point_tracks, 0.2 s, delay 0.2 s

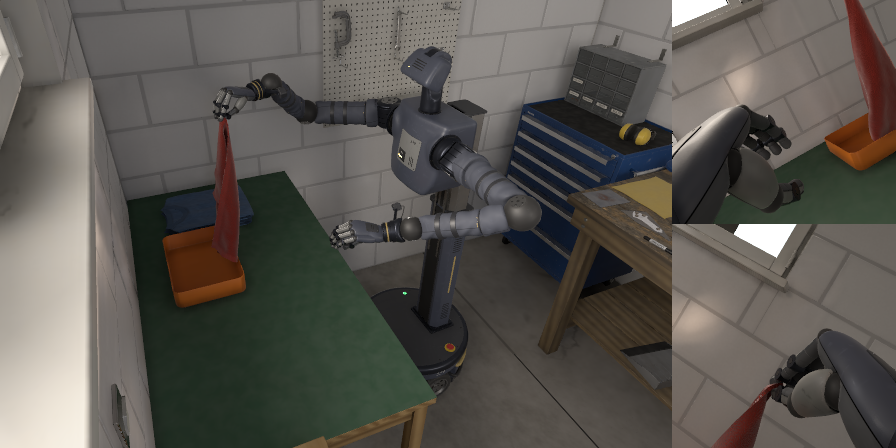R -357 -333 1511, -49 87 -8, -53 -37 -76, 0, tips 14 41 124, 22 52 126, 4 44 124, -13 47 122, -27 49 109. L 13 56 1474, -69 52 50, 72 46 52, 39, tips 15 -20 124, 21 -73 125, 4 -74 125, -12 -74 122, -27 -76 109. Base. Camera 1333, 1 -82 -58
0: (240.5, 84.6, 1.520)
1: (223.3, 118.6, 1.519)
2: (218.8, 115.2, 1.504)
3: (0.014, 0.041, 0.124)
4: (0.022, 0.052, 0.126)
5: (0.004, 0.044, 0.124)
6: (-0.013, 0.047, 0.122)
7: (-0.027, 0.049, 0.109)
10: (367.8, 221.0, 1.414)
11: (346.1, 245.5, 1.489)
12: (332.4, 237.2, 1.459)
13: (0.015, -0.020, 0.124)
14: (0.021, -0.073, 0.125)
15: (0.004, -0.074, 0.125)
16: (-0.012, -0.074, 0.122)
17: (-0.027, -0.076, 0.109)
base: (0.000, 0.000, 0.000)

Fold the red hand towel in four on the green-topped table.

0: (239.4, 71.9, 1.499)
1: (220.9, 105.5, 1.492)
2: (216.4, 101.6, 1.476)
3: (0.019, 0.073, 0.108)
4: (0.019, 0.031, 0.117)
5: (0.005, 0.038, 0.120)
6: (-0.013, 0.048, 0.122)
10: (367.9, 221.0, 1.414)
11: (346.2, 245.6, 1.489)
12: (332.5, 237.2, 1.459)
13: (0.015, -0.019, 0.124)
14: (0.021, -0.074, 0.125)
15: (0.004, -0.074, 0.126)
